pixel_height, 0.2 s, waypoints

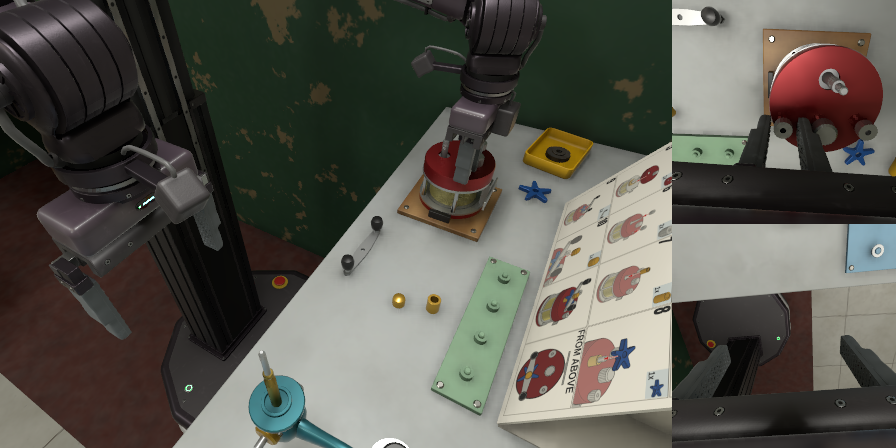R -171 311 251, 0 100 0, -51 0 -86, 110. L 184 381 502, -1 100 0, 56 0 83, 26. Base. Camera 489, -2 70 72, 100 3 0

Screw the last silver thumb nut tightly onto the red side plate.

R166276177500500500500 L465167109500444499500
